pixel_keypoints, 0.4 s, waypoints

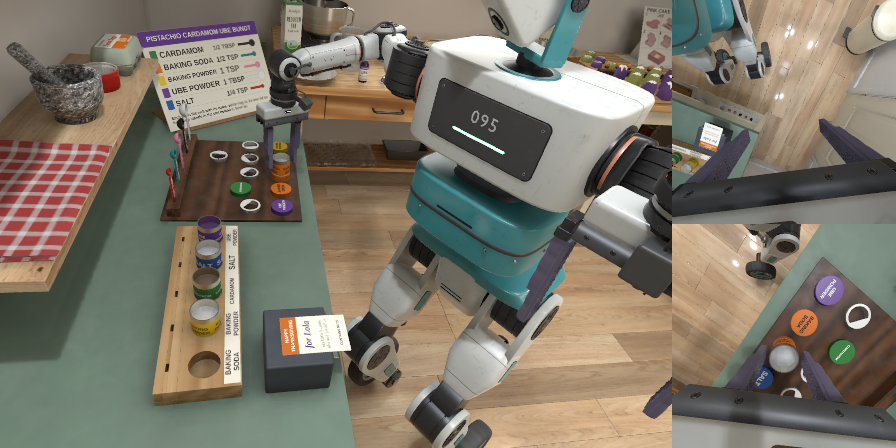R -150 -175 1194, -11 78 61, -81 29 -52, 64. L 262 133 452, -11 78 62, 64 53 -55, 128. Base. Camera 684, 11 -78 -62

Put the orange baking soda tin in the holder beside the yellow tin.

R446346503456402500433411505 L813566500 B500500500
